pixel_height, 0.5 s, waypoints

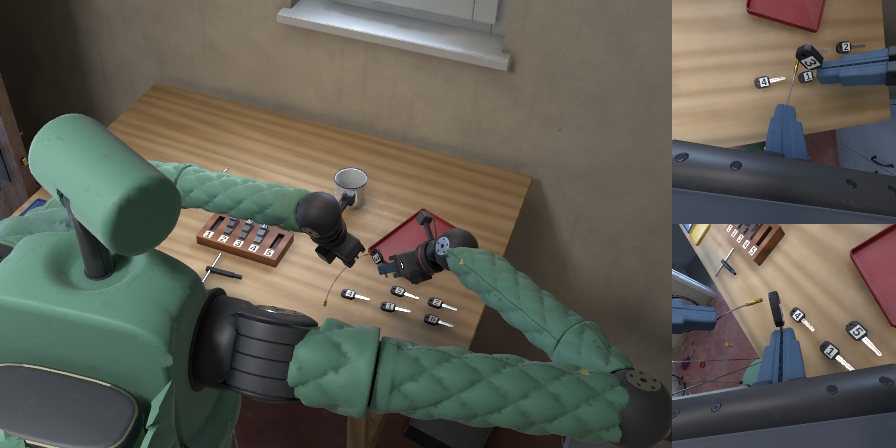R 117 1236 1216, -63 66 40, 73 34 60, 1. L 36 1197 1202, 29 91 31, 73 0 -68, 0. Camera 1378, 0 67 74, 100 -1 0

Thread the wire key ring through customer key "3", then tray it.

R384268142500500500499 L350260182
